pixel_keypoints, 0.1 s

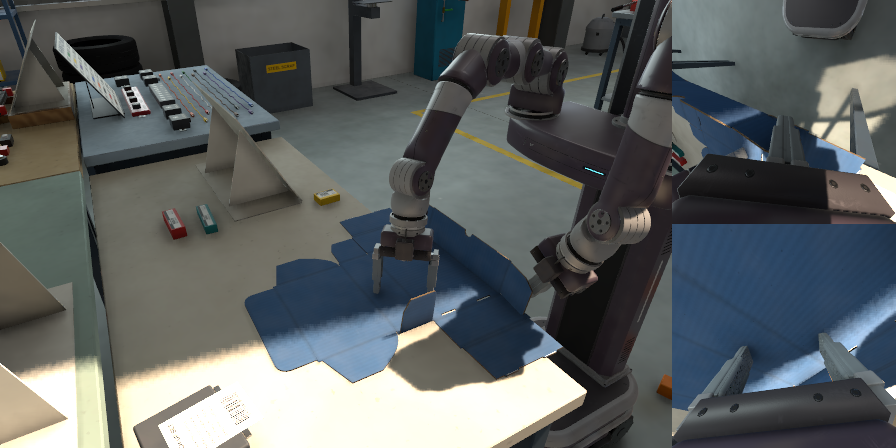R 133 127 918, -2 95 32, 97 10 -23, 93. L 359 125 864, -26 57 78, 36 80 -47, 0. Base. Camera 1404, -3 -86 -52

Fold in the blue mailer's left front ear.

R570516508538595509597605507 L709551492672609492666595492 B500500500
